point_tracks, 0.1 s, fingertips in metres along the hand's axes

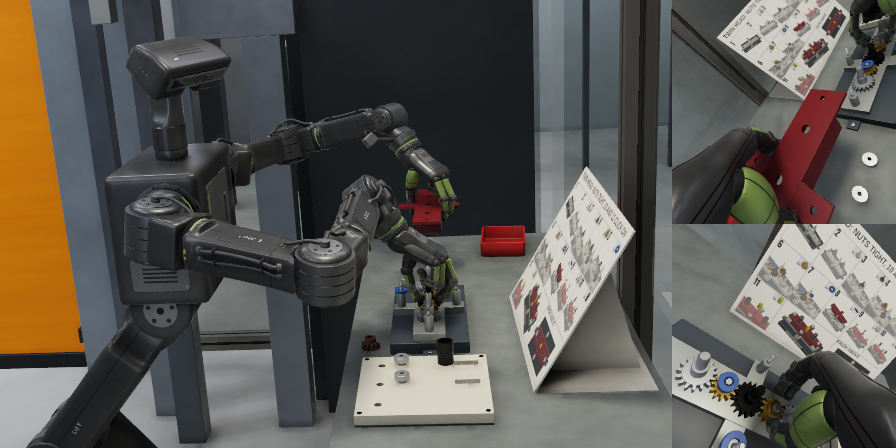R 172 131 1761, 8 96 29, 98 -2 -19, 28, tips 15 25 124, 23 68 125, 7 68 125, -10 40 66, -21 39 59. L 202 -27 2076, 6 96 28, -78 -13 61, 62, tips 15 -10 124, 24 -92 125, 7 -82 125, -10 -43 56, -22 -42 51. Base. Camera 703, -7 -96 -28
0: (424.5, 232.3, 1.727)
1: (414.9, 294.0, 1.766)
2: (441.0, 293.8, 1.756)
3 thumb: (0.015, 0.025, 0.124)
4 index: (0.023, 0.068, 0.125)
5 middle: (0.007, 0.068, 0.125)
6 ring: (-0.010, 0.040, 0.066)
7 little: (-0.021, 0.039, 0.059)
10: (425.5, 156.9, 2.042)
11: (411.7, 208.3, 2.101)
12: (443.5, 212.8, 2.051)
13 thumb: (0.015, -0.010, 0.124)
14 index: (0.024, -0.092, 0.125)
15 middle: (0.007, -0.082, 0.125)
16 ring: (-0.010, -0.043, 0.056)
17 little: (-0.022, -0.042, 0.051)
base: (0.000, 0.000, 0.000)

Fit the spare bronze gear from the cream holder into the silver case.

0: (419.2, 216.4, 1.725)
1: (409.1, 278.8, 1.763)
2: (436.1, 278.2, 1.755)
3 thumb: (0.015, 0.023, 0.124)
4 index: (0.023, 0.070, 0.125)
5 middle: (0.007, 0.070, 0.125)
10: (425.3, 156.2, 2.042)
11: (414.4, 208.0, 2.096)
12: (440.3, 211.8, 2.055)
13 thumb: (0.015, -0.046, 0.116)
14 index: (0.024, -0.071, 0.125)
15 middle: (0.005, -0.066, 0.121)
16 ring: (-0.010, -0.043, 0.055)
17 little: (-0.021, -0.041, 0.051)
